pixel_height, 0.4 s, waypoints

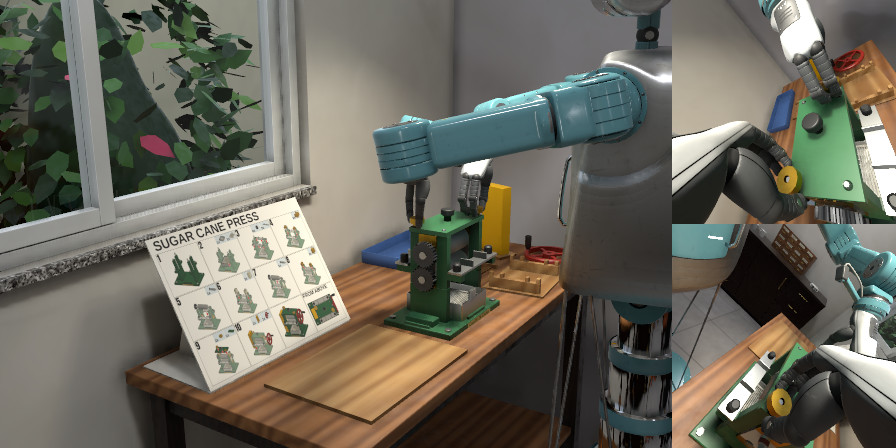R 305 414 1652, 1 100 1, -59 1 -81, 33, tips 16 23 124, 22 71 125, 4 71 125. L 163 414 1567, 0 100 -1, 2 -1 -100, 35, tips 15 -21 124, 21 -72 126, 4 -72 125. Base. Camera 647, -1 26 97, 100 2 0

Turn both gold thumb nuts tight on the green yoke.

R476207233499406500501t499499500i499501500m500500500 L416217234501405501501t501500500i500500500m500500500 B500500500
